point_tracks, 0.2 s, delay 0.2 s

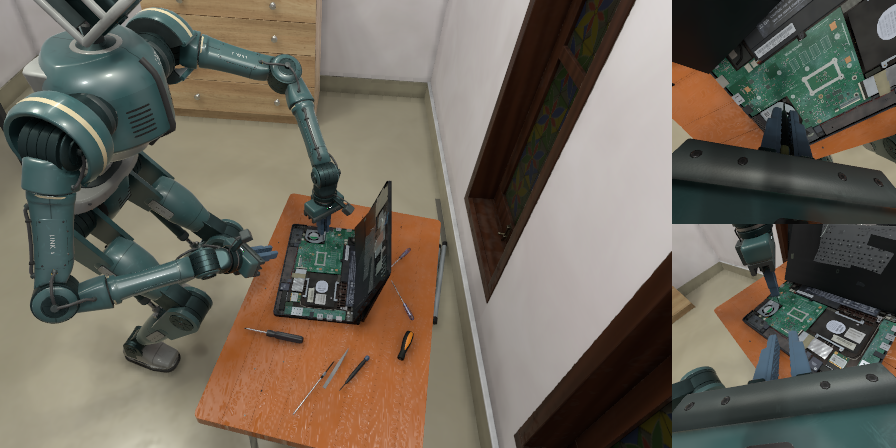R -175 75 1230, 61 -7 79, 68 55 -48, 14. L -38 15 1387, -4 70 71, -78 43 -46, 9. Base. Camera 1069, 5 -70 -71
0: (233.8, 257.3, 1.136)
1: (265.4, 247.7, 1.238)
2: (273.2, 255.0, 1.222)
10: (323.4, 198.4, 1.302)
11: (318.6, 230.0, 1.380)
12: (326.2, 225.9, 1.394)
base: (0.000, 0.000, 0.000)

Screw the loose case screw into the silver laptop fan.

10: (323.1, 199.2, 1.301)
11: (320.8, 230.9, 1.380)
12: (323.2, 226.4, 1.393)
